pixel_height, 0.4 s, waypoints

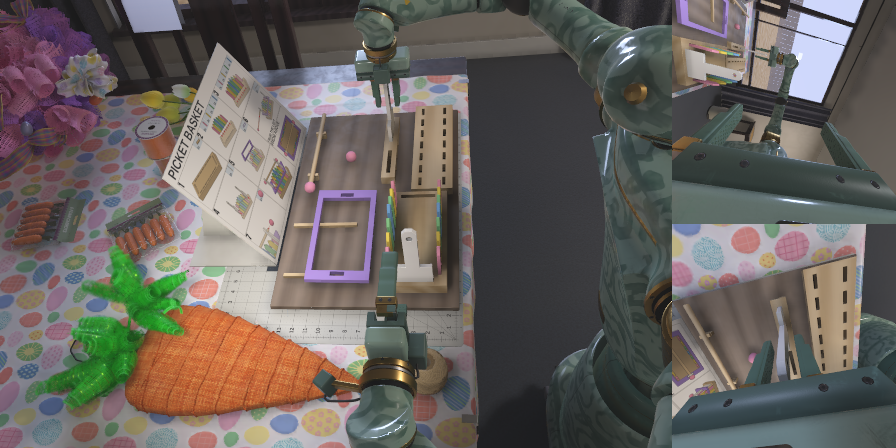R -31 886 1135, 1 100 1, 99 -1 -11, 30. L -37 707 503, 12 0 99, -1 -100 0, 110. Base. Camera 1011, -12 74 66, 99 16 0

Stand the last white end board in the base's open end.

R387099126500500500470 L394287304 B500500500
